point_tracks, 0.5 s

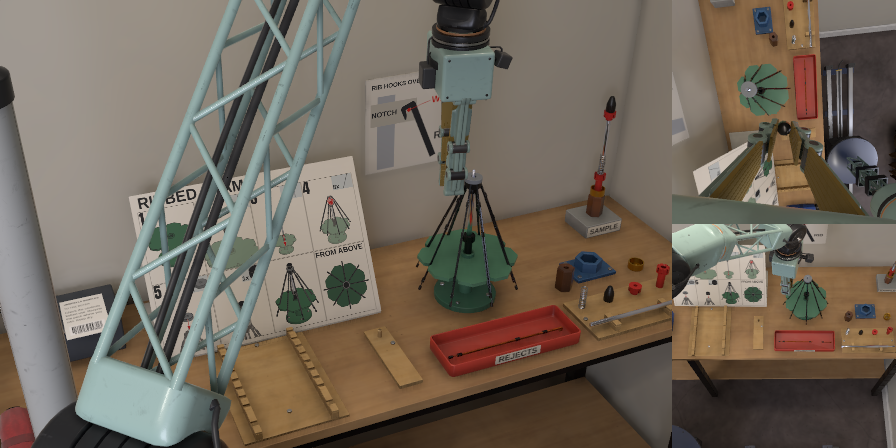R 196 -79 1509, 1 85 52, 13 51 -85, 24. Camera 1036, -1 -85 -52
0: (454.8, 111.0, 1.446)
1: (447.6, 170.3, 1.527)
2: (453.8, 182.3, 1.490)

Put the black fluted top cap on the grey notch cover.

0: (478.6, 84.8, 1.517)
1: (471.2, 145.8, 1.587)
2: (476.5, 150.5, 1.571)
